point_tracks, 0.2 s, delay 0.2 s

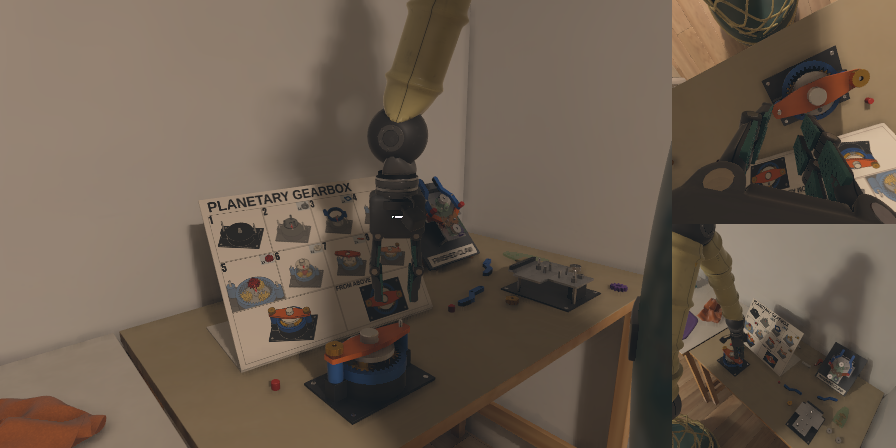R 93 96 741, 2 97 26, -100 0 8, 40. Base. Camera 431, -3 -97 -26
0: (395.5, 209.5, 0.709)
1: (413.9, 284.1, 0.738)
2: (375.5, 283.8, 0.743)
base: (0.000, 0.000, 0.000)

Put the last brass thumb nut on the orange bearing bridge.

0: (437.4, 207.0, 0.774)
1: (452.5, 274.3, 0.808)
2: (418.3, 276.7, 0.802)
